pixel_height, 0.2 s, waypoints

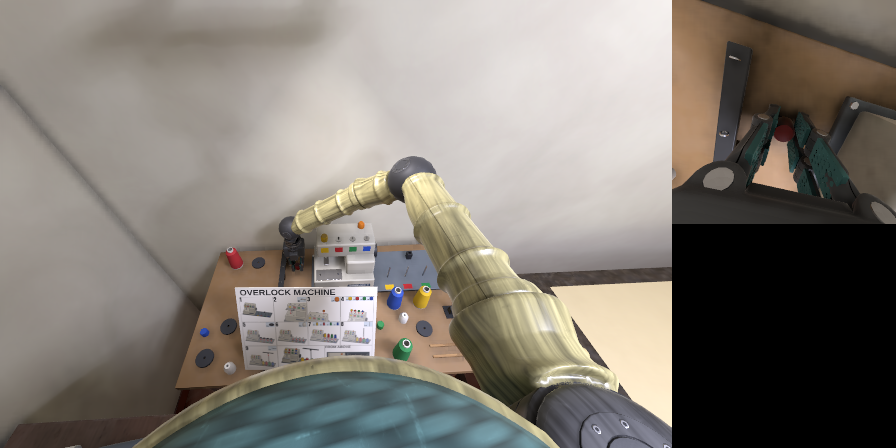R -167 899 629, 0 100 0, 100 0 5, 22. Base. Head -13 46. Camera 923, 0 72 70, 100 0 0

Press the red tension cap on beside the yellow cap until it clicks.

R297263024500500500490
